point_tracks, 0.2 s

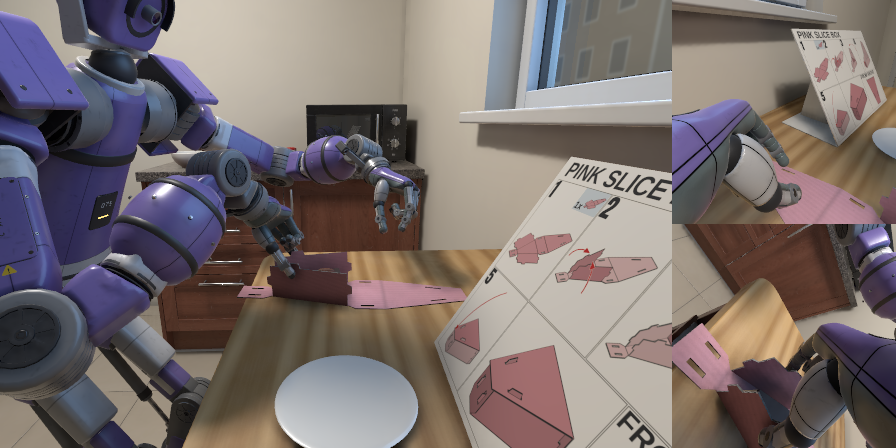R -79 70 694, 51 84 20, 4 -26 96, 41, tips 15 8 124, 15 85 126, 6 43 75, -9 31 73. L 110 3 729, -15 92 -35, -82 8 56, 12, tips 15 -27 125, 15 -65 125, 6 -44 74, -9 -31 73. Base. Camera 310, -1 -96 -26
0: (255.5, 205.8, 0.669)
1: (289.1, 267.9, 0.664)
2: (294.2, 255.8, 0.723)
3: (0.015, 0.008, 0.124)
4: (0.015, 0.085, 0.126)
5: (0.006, 0.043, 0.075)
6: (-0.009, 0.031, 0.073)
10: (397.8, 169.7, 0.772)
11: (384.7, 225.3, 0.739)
12: (399.9, 223.9, 0.720)
13: (0.015, -0.027, 0.125)
14: (0.015, -0.065, 0.125)
15: (0.006, -0.044, 0.074)
16: (-0.009, -0.031, 0.073)
base: (0.000, 0.000, 0.000)

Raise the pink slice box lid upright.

0: (255.4, 205.8, 0.669)
1: (289.2, 267.6, 0.665)
2: (294.1, 255.9, 0.722)
3: (0.015, 0.009, 0.124)
4: (0.015, 0.084, 0.126)
10: (413.0, 170.1, 0.765)
11: (399.2, 226.4, 0.736)
12: (415.6, 226.5, 0.722)
13: (0.015, -0.028, 0.125)
14: (0.015, -0.066, 0.125)
16: (-0.009, -0.032, 0.073)
